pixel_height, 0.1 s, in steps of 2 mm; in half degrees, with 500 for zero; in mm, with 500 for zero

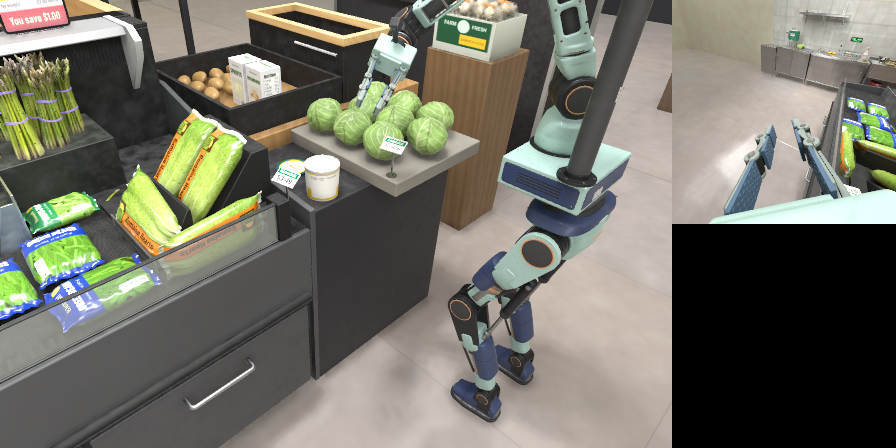R 79 386 1007, -37 38 -85, -91 -34 25, 31. Camera 1584, 0 58 81, 100 0 0

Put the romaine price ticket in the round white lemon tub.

R350108583516496507500
